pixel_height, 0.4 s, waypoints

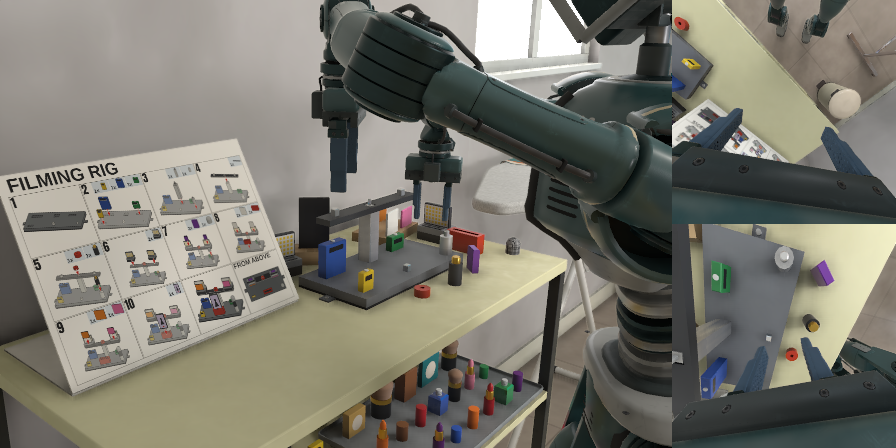R 202 389 1376, -1 100 0, 97 1 -24, 47. L 15 210 946, 0 100 0, -14 0 -99, 110. Base. Camera 534, 0 29 96, 100 -1 0

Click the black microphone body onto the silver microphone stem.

R456247079500471499500 L343173323 B500500500
